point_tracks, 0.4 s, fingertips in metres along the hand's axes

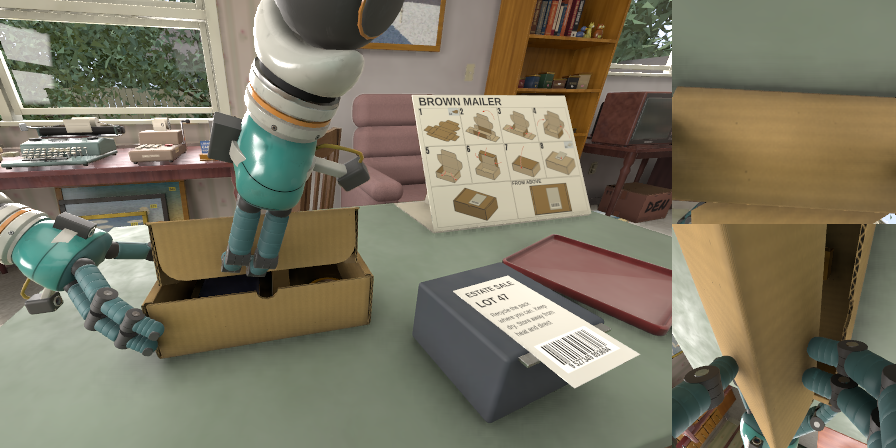R -97 16 301, -42 63 66, 18 77 -61, 44, tips 0 -40 145, 12 23 146, -12 20 146. L -199 81 355, 83 44 36, -19 -37 91, 126, tips 0 84 140, 12 -80 142, -12 -83 141. Base. Camera 250, 0 -92 -39
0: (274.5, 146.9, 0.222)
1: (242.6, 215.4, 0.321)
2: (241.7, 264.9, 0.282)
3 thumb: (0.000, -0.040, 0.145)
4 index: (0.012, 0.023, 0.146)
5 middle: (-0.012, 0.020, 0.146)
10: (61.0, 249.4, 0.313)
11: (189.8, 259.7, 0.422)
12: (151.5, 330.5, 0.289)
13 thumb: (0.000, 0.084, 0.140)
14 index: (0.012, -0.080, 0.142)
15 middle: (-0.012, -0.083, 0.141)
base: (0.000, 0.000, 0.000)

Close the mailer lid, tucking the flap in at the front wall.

0: (274.3, 153.6, 0.230)
1: (243.3, 230.4, 0.319)
2: (242.5, 263.3, 0.290)
3 thumb: (0.000, -0.033, 0.144)
4 index: (0.012, 0.017, 0.145)
5 middle: (-0.012, 0.013, 0.145)
10: (61.4, 251.5, 0.313)
11: (190.3, 261.4, 0.421)
12: (151.5, 333.1, 0.289)
13 thumb: (0.000, 0.071, 0.145)
14 index: (0.012, -0.070, 0.146)
15 middle: (-0.012, -0.073, 0.145)
